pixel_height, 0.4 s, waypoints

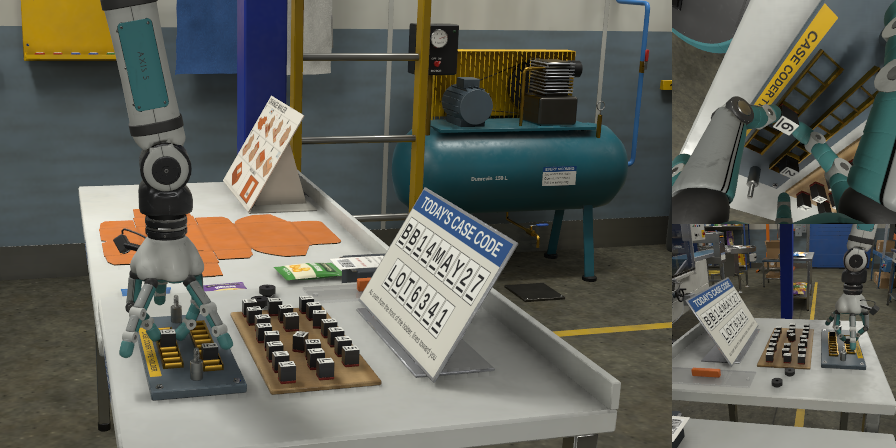R -234 528 1406, 0 100 0, 100 0 -4, 86, tips 0 -18 146, 111 -36 130, 10 14 147, -69 95 129, -111 -36 130. Base. Camera 563, 1 25 97, 100 -2 0

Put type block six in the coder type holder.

R167332033500500500485t500499499i501499499m500499498r500500500l499499499
